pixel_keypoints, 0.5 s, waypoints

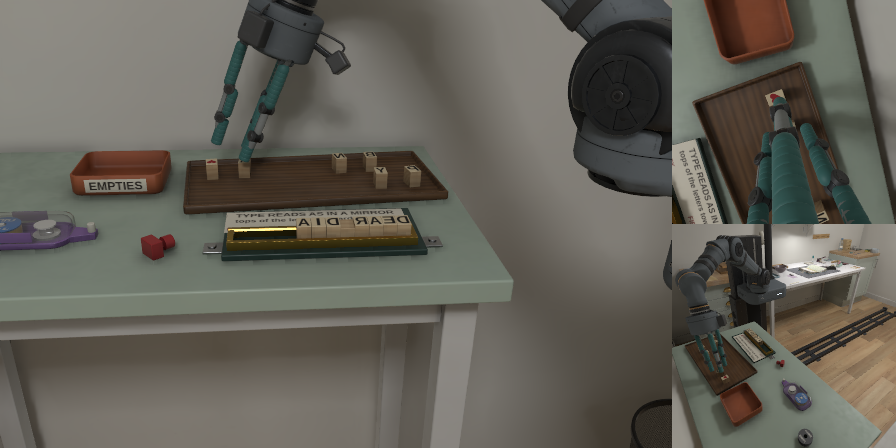R -138 -116 897, -39 84 38, -51 -54 67, 41. Camera 342, 2 -90 -43

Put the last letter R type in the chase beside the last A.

R432276509411408509393378508
